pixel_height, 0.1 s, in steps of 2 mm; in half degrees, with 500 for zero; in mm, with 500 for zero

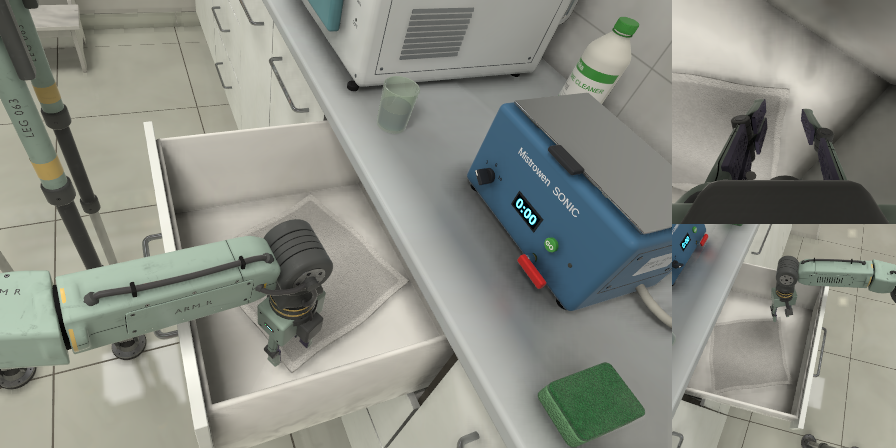R 20 686 334, 2 100 3, -67 3 -74, 45. Camera 1380, 11 75 65, 99 -14 0

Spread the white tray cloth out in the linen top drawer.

R289350343500500500500
